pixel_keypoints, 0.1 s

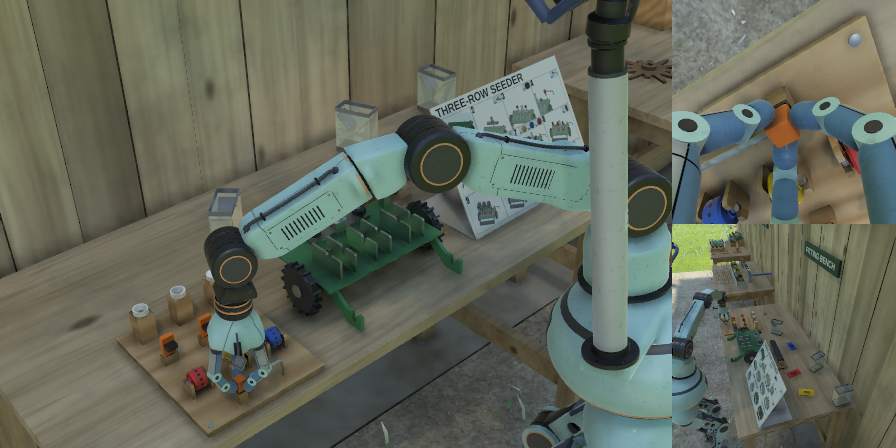R -163 265 1451, -1 86 52, -94 -19 30, 15, tips 0 -16 146, 12 6 145, -14 9 146. Base. Camera 1054, -4 -84 -55

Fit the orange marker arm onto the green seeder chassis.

R398637494407725496397721493t500508497i495498498m508492495 B500500500
